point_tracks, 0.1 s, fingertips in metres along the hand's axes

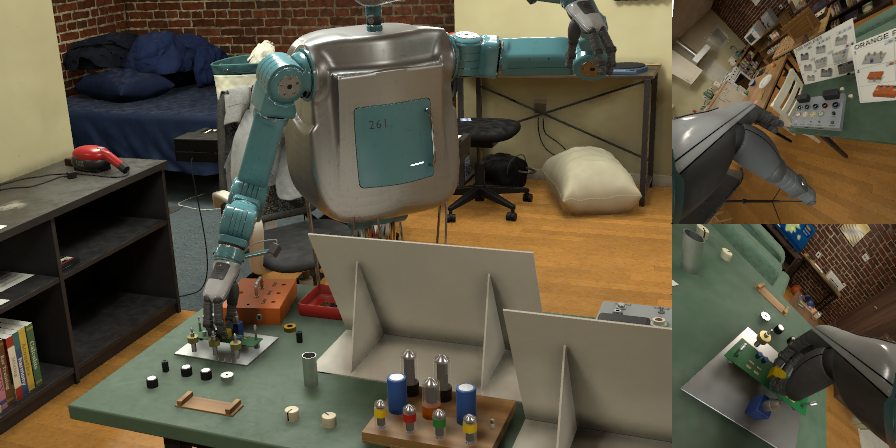R -227 214 1861, 4 95 29, -44 28 -85, 14, tips 15 33 124, 24 61 125, 7 62 124. L 533 -336 1952, 6 95 31, -41 -26 88, 96, tips 15 12 123, 21 -106 124, 4 -106 125. Base. Camera 807, -6 -95 -31
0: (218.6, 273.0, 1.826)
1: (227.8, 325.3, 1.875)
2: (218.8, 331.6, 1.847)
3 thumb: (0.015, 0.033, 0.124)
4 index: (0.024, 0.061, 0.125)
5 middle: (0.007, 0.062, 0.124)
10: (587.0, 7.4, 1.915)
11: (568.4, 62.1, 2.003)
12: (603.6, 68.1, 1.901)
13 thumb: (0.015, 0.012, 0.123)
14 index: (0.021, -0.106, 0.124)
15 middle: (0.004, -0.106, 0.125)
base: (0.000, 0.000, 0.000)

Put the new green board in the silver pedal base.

0: (218.7, 273.5, 1.826)
1: (226.1, 327.2, 1.870)
2: (220.7, 330.9, 1.853)
3 thumb: (0.016, 0.042, 0.121)
4 index: (0.023, 0.057, 0.124)
5 middle: (0.006, 0.057, 0.123)
